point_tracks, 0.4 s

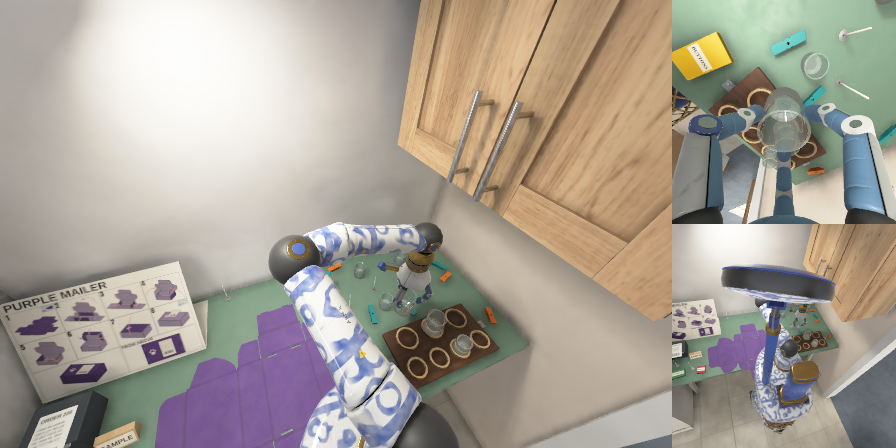R 216 224 763, -1 76 65, 72 -45 53, 52, tips 0 -34 146, 29 17 146, -30 17 146. Base. Head -14 40. Camera 1607, 0 -77 -64
0: (413.8, 271.1, 0.685)
1: (398.7, 303.2, 0.743)
2: (412.0, 289.1, 0.782)
3: (0.000, -0.034, 0.146)
4: (0.029, 0.017, 0.146)
5: (-0.030, 0.017, 0.146)
base: (0.000, 0.000, 0.000)
head: (-0.241, 0.695)

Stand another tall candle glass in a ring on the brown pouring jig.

0: (420.0, 300.0, 0.679)
1: (406.0, 329.0, 0.740)
2: (416.4, 316.6, 0.771)
3: (0.000, -0.024, 0.143)
4: (0.016, 0.009, 0.141)
5: (-0.016, 0.009, 0.142)
